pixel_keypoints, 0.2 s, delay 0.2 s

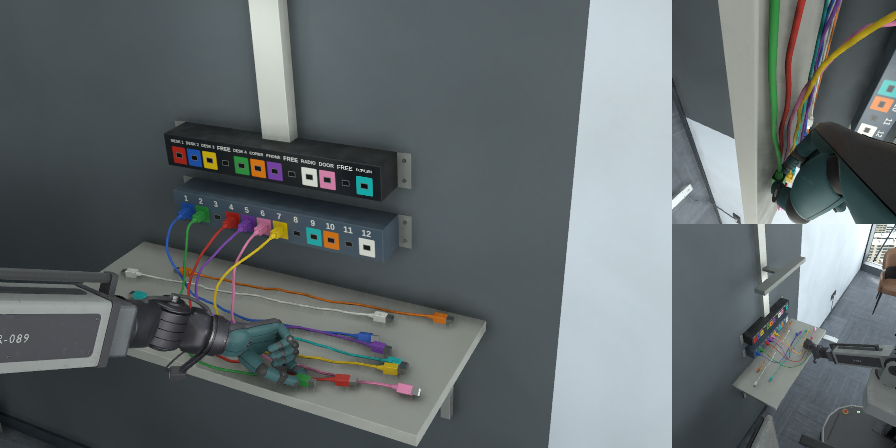R -68 251 1282, 77 62 -17, 45 -34 82, 0, tips 15 41 120, 15 65 123, 6 34 80, -8 29 71, -16 30 61. Base. Camera 820, -5 -89 -46

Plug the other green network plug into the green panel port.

R406631497459703498464694499t504524487i506469489m501499494r500499494l500500497 B500500500
